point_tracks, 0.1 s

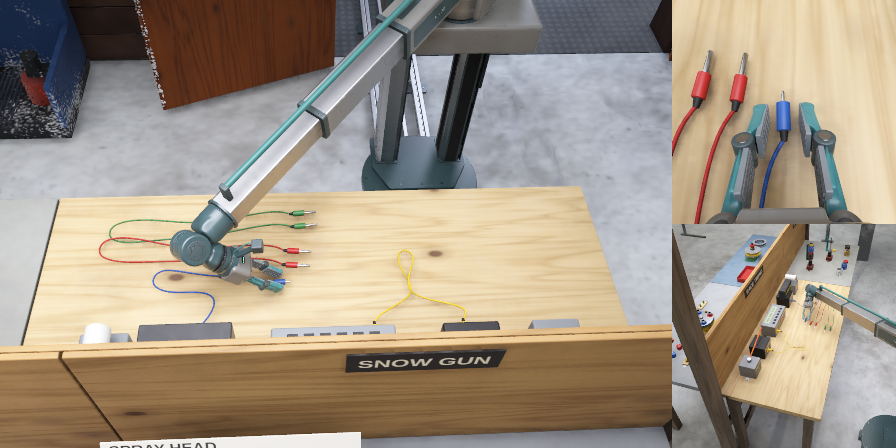R -141 130 1521, 73 35 58, 9 81 -59, 28. Base. Camera 1328, 2 -59 -81
0: (231.3, 262.9, 1.451)
1: (273.8, 270.2, 1.535)
2: (274.4, 287.8, 1.507)
base: (0.000, 0.000, 0.000)

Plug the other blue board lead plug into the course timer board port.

0: (231.3, 262.7, 1.451)
1: (273.9, 275.2, 1.526)
2: (274.2, 282.5, 1.515)
